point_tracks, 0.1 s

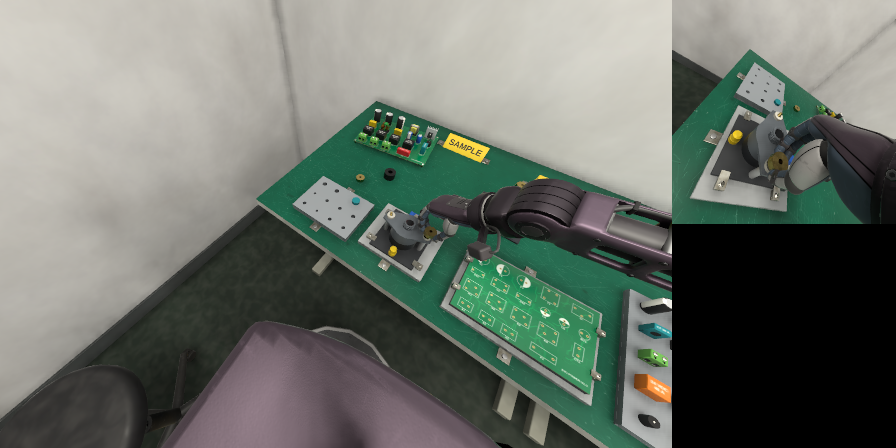R 201 15 474, 0 54 84, -54 -71 46, 17, tips 13 23 104, 20 54 105, 6 53 105, -9 35 47, -18 35 43. Base. Camera 1254, 0 -54 -84
0: (455.7, 193.0, 0.373)
1: (436.7, 236.7, 0.465)
2: (423.7, 223.9, 0.482)
3: (0.013, 0.023, 0.104)
4: (0.020, 0.054, 0.105)
5: (0.006, 0.053, 0.105)
6: (-0.009, 0.035, 0.047)
7: (-0.018, 0.035, 0.043)
base: (0.000, 0.000, 0.000)

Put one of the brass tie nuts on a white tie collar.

0: (456.0, 192.7, 0.372)
1: (434.0, 233.9, 0.468)
2: (426.4, 226.1, 0.478)
3: (0.014, 0.035, 0.102)
4: (0.019, 0.047, 0.103)
5: (0.005, 0.048, 0.104)
